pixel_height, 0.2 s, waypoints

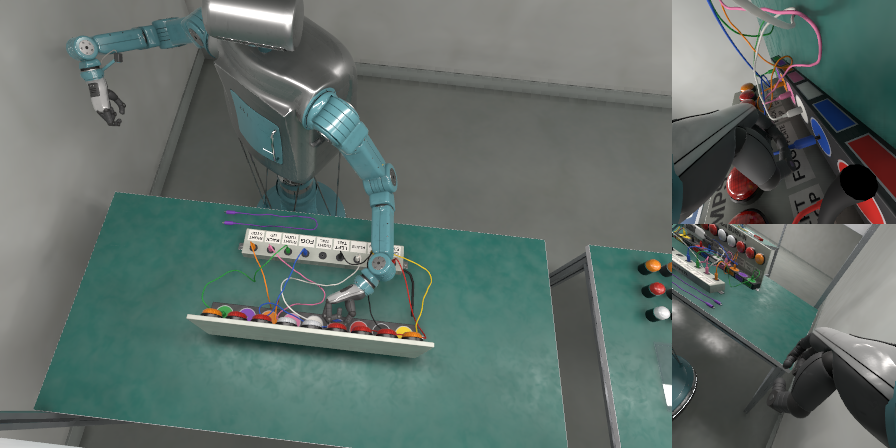R -657 1103 868, 25 97 -1, -4 0 -100, 10, tips 18 29 107, 18 65 108, 7 44 74. L 38 1206 220, -14 40 -90, 99 9 -11, 0, tips 18 -41 106, 20 -50 107, 7 -45 63. Base. Camera 1293, 3 91 41, 100 -3 0

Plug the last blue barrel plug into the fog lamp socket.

R121118190500500500501t500499500i500500500m500500500 L335328080501500498500t502488493i502511492m500500500 B500500500
